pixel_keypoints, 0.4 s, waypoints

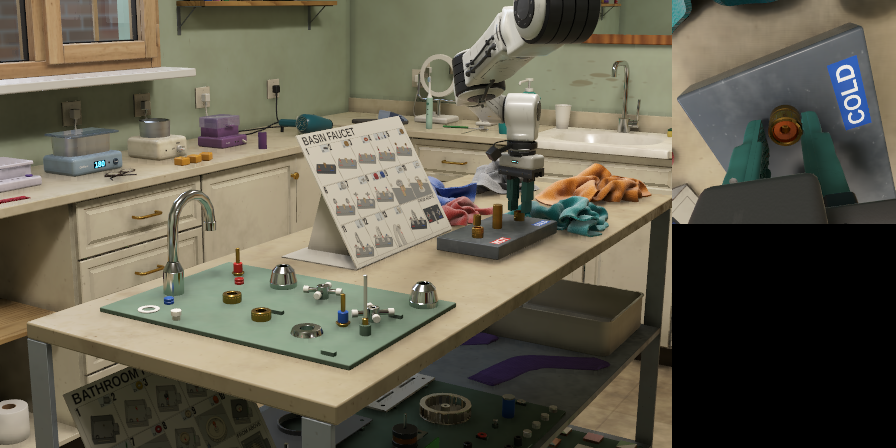R 428 -41 2222, 0 97 23, 68 16 -71, 27. Base. Camera 529, 0 -97 -23

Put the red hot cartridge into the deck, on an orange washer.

R679376487669451487685455487 B500500500
